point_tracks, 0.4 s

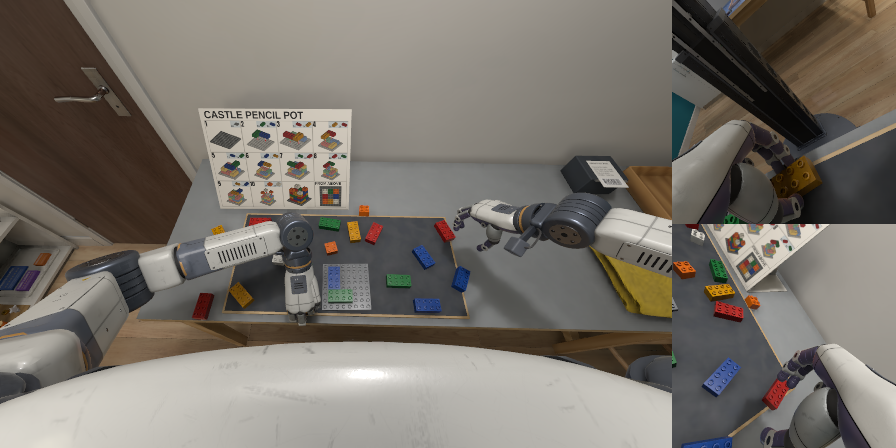R 330 29 636, 0 54 84, -51 -73 46, 54, tips 15 12 124, 23 82 125, 6 81 125, -10 40 66, -21 39 60. L -93 209 656, -1 54 84, -11 -84 53, 29, tips 15 -22 124, 24 -67 125, 6 -66 126, -10 -40 66, -21 -39 60. Base. Head -1 58. Camera 696, 0 -53 -85
0: (494.7, 206.2, 0.535)
1: (480.9, 246.6, 0.619)
2: (458.3, 224.0, 0.654)
3: (0.015, 0.012, 0.124)
4: (0.023, 0.082, 0.125)
5: (0.006, 0.081, 0.125)
6: (-0.010, 0.040, 0.066)
7: (-0.021, 0.039, 0.060)
10: (291.9, 290.2, 0.555)
11: (298.0, 295.6, 0.669)
12: (298.7, 315.3, 0.643)
13: (0.015, -0.022, 0.124)
14: (0.024, -0.067, 0.125)
15: (0.006, -0.066, 0.126)
16: (-0.010, -0.040, 0.066)
17: (-0.021, -0.039, 0.060)
base: (0.000, 0.000, 0.000)
head: (-0.020, 1.010)

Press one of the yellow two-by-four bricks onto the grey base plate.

0: (494.7, 206.2, 0.535)
1: (480.9, 246.5, 0.619)
2: (458.3, 224.0, 0.654)
5: (0.006, 0.082, 0.125)
10: (292.9, 285.5, 0.539)
11: (299.0, 295.3, 0.649)
12: (299.5, 308.3, 0.632)
13: (0.016, -0.040, 0.120)
14: (0.023, -0.060, 0.123)
15: (0.006, -0.058, 0.122)
16: (-0.010, -0.041, 0.063)
17: (-0.021, -0.039, 0.057)
